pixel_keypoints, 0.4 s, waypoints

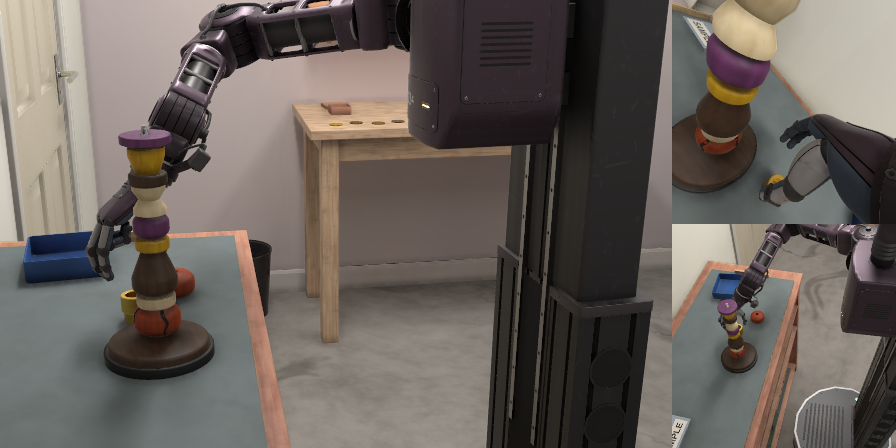R -268 54 1124, 12 96 24, -84 22 -49, 59, tips 13 4 104, 20 76 105, 5 75 105, -8 33 55, -18 32 50. Base. Camera 1359, 0 -95 -30

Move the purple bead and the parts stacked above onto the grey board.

R268401481329517462269548455t500500500i500500500m500500500l500500500 B500500500
